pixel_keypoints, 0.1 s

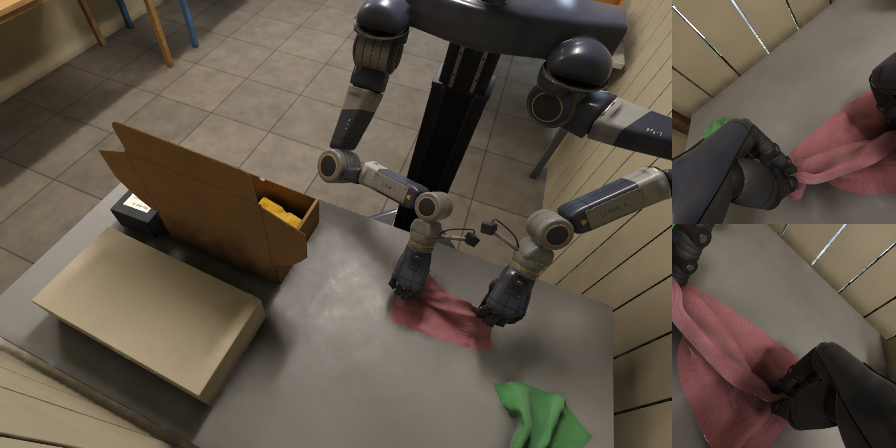R 186 172 930, -3 59 81, -35 75 -56, 0, tips 14 39 125, 21 51 126, 4 49 126, -12 47 122, -27 49 109. L 335 199 849, -11 55 83, 45 -71 53, 0, tips 16 -38 124, 21 -51 126, 4 -52 125, -12 -47 121, -27 -49 110. Base. Camera 1642, 4 -59 -81

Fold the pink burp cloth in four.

R583567504574596504572606504t505539479i498480490m501488493r500500500l500500500 L670596500t504464480i498523489m501510495r500500500 B500500500
